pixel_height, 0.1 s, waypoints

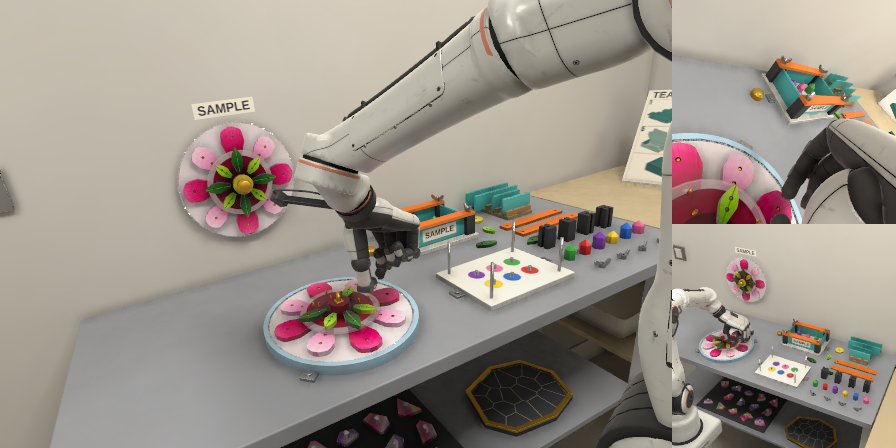R 39 372 671, 4 100 -2, 49 0 87, 7, tips 24 46 155, 25 87 156, 9 61 103, -14 58 93, -30 55 84. Base. Camera 426, -4 34 94, 99 11 0

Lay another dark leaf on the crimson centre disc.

R378283053500500500499t500500500i500500500m499500502r500500501l500500501 B500500500
